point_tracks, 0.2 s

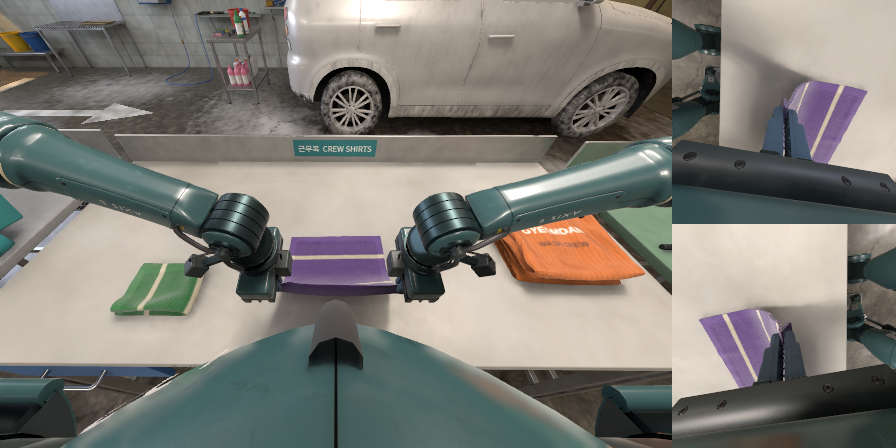R 129 116 452, 0 56 83, 0 83 -56, 4. L -117 115 452, 0 55 84, -1 -84 55, 4. Base. Head 0 48. Camera 1392, 0 -67 -74
0: (420.7, 255.9, 0.353)
1: (400.6, 277.2, 0.459)
2: (402.6, 289.2, 0.446)
10: (257.1, 256.0, 0.352)
11: (275.4, 276.6, 0.459)
12: (273.7, 288.8, 0.446)
base: (0.000, 0.000, 0.000)
head: (0.000, 0.837)

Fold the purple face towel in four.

0: (421.1, 267.2, 0.352)
1: (401.1, 288.3, 0.455)
2: (402.9, 298.6, 0.444)
10: (256.9, 266.7, 0.351)
11: (274.9, 287.6, 0.455)
12: (273.4, 297.9, 0.444)
head: (-0.003, 0.836)
